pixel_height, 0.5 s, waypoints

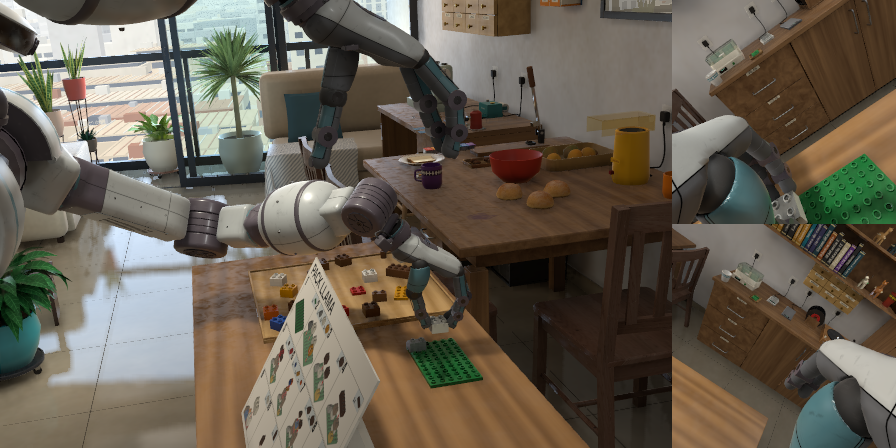R 39 175 826, 0 100 0, 98 0 21, 119, tips 21 -14 152, 30 130 154, 6 130 155. L 147 609 1305, -1 100 -1, -99 -1 -16, 26, tips 22 -35 153, 33 -80 155, 9 -81 154. Base. Camera 684, -2 30 95, 100 7 0

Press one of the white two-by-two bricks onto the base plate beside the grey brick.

R382145509500500500500t500500500 L439325062500499500485t503474491i498514496m499513495 B500500500
